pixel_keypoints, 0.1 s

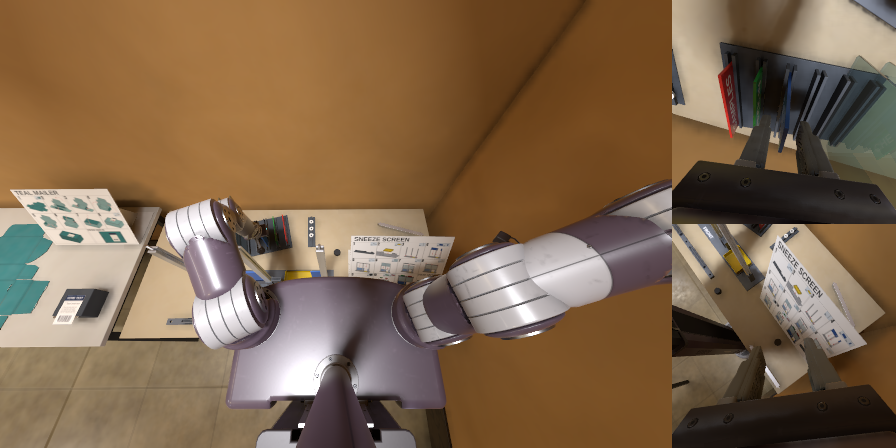R 380 120 642, -43 19 88, 45 -80 40, 50. L -352 52 1062, -8 16 98, -97 21 -11, 34. Base. Head 0 62. Camera 1832, 0 -47 -88

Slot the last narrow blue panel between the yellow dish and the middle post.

R678559500 L418510500424515502427514498 B500500500 E501500
